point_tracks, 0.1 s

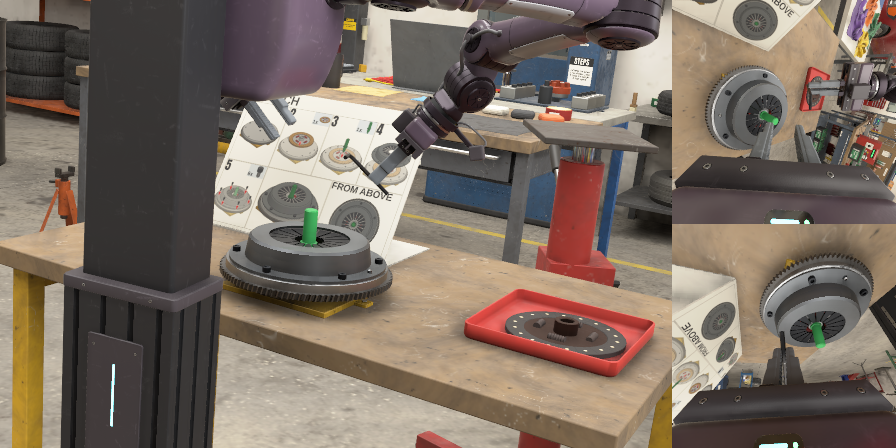R 70 -81 1606, -68 66 30, -21 22 -95, 6. L -93 -164 1610, 58 81 -9, 71 -56 -43, 30. Base. Camera 1296, 9 -97 -24
0: (429.0, 123.8, 1.570)
1: (378.6, 172.9, 1.618)
2: (376.0, 175.5, 1.594)
10: (238.0, 66.8, 1.621)
11: (289.6, 115.2, 1.599)
12: (269.0, 133.3, 1.621)
base: (0.000, 0.000, 0.000)

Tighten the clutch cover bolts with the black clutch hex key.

0: (401.6, 125.2, 1.557)
1: (350.7, 170.2, 1.614)
2: (346.7, 172.1, 1.595)
10: (237.9, 66.9, 1.622)
11: (289.5, 115.2, 1.600)
12: (268.9, 133.3, 1.621)
